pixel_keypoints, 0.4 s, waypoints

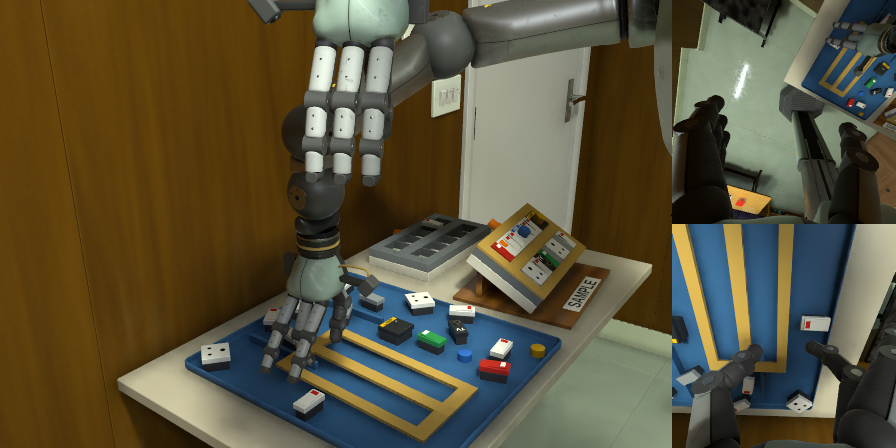R -19 174 979, 3 93 36, -54 32 -78, 50, tips 0 -35 145, 23 102 129, 0 33 146, -23 102 129. L 25 -72 595, 2 94 35, 27 -34 90, 126, tips 0 76 145, 23 -74 147, 0 -74 147, -23 -74 147. Base. Camera 598, -2 -94 -35

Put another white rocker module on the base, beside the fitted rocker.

R469603460489701462454735461t500500500i500500500m500500500r500500500 L526163499 B500500500
